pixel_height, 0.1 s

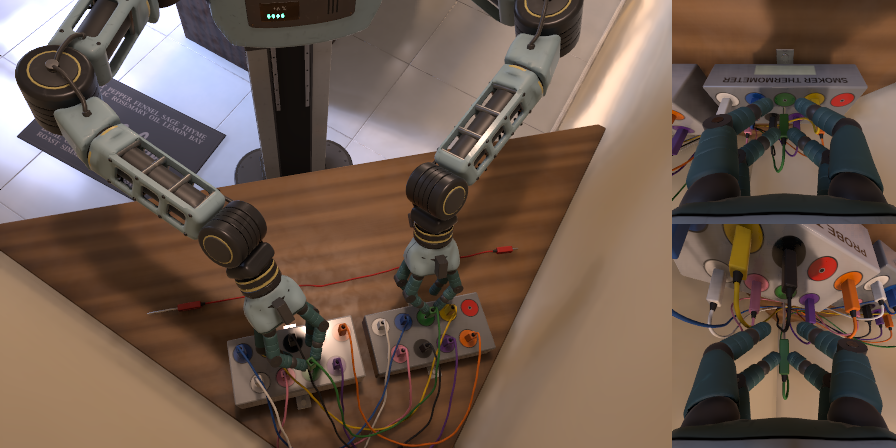R -12 746 131, 42 72 -56, 79 1 61, 25, tips 19 -21 131, 19 21 131, -19 11 129, -19 -11 129. L 198 806 236, 10 88 -47, 98 0 21, 21, tips 19 19 131, 19 -19 131, -19 -11 129, -19 11 129. Base. Camera 906, 5 91 42, 100 -5 0

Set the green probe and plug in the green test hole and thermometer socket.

R303352154501500499500t500500499i500500500m500480489r500520489 L426297096501500501500t500500500i500500500m500520489r500479490 B500500500
